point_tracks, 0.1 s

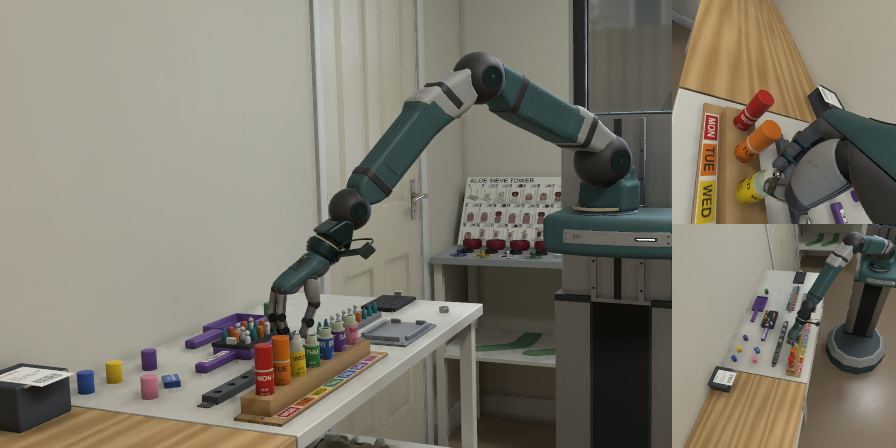R -69 188 1578, 1 99 11, -91 6 -41, 10, tips 17 35 123, 19 61 125, 4 59 124. Base. Camera 487, -4 -99 -12
0: (294.0, 262.6, 1.564)
1: (303.1, 329.8, 1.584)
2: (287.1, 331.7, 1.572)
3: (0.017, 0.035, 0.123)
4: (0.019, 0.061, 0.125)
5: (0.004, 0.059, 0.124)
base: (0.000, 0.000, 0.000)

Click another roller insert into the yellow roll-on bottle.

0: (294.0, 264.4, 1.565)
1: (303.6, 331.5, 1.585)
2: (286.7, 333.5, 1.572)
3: (0.017, 0.033, 0.123)
4: (0.018, 0.063, 0.125)
5: (0.004, 0.061, 0.124)
